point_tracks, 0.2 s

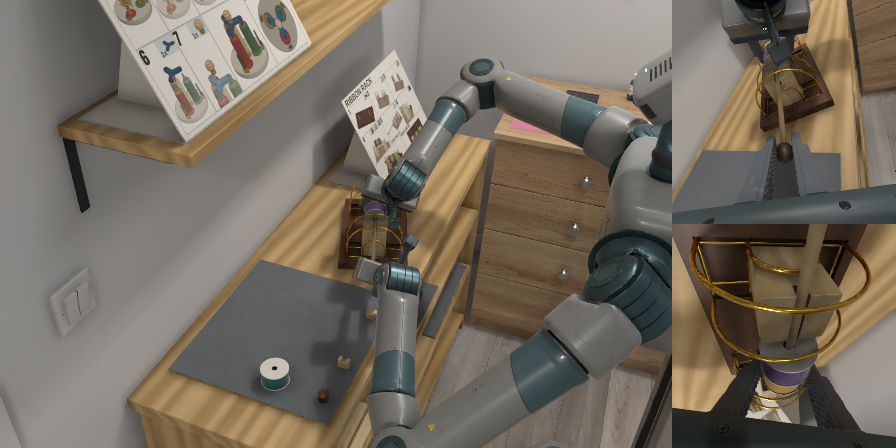R 101 -45 1787, -20 19 96, -94 -32 -14, 57. L 83 106 1572, -14 -2 99, 94 32 14, 21. Base. Camera 1894, 0 -82 -57
0: (387.5, 194.8, 1.671)
1: (388.3, 210.2, 1.792)
2: (360.5, 200.5, 1.781)
10: (382.8, 275.1, 1.453)
11: (380.0, 272.7, 1.575)
12: (363.3, 267.1, 1.569)
base: (0.000, 0.000, 0.000)

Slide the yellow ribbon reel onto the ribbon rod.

0: (388.2, 191.6, 1.683)
1: (387.2, 206.5, 1.803)
2: (363.2, 198.1, 1.794)
10: (383.2, 271.7, 1.459)
11: (376.2, 269.2, 1.579)
12: (368.0, 266.4, 1.577)
